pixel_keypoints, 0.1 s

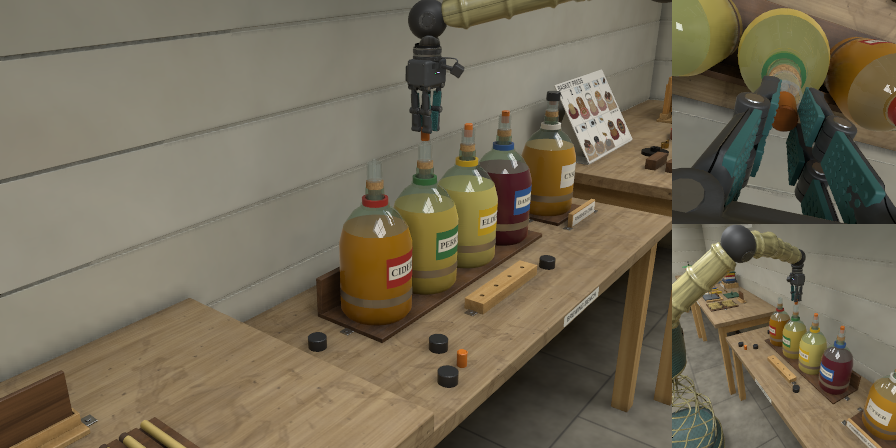R 207 -233 1560, 3 93 36, -67 28 -69, 17. Base. Camera 770, -3 -93 -36

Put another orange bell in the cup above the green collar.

R589278503592355501584358504 B500500500
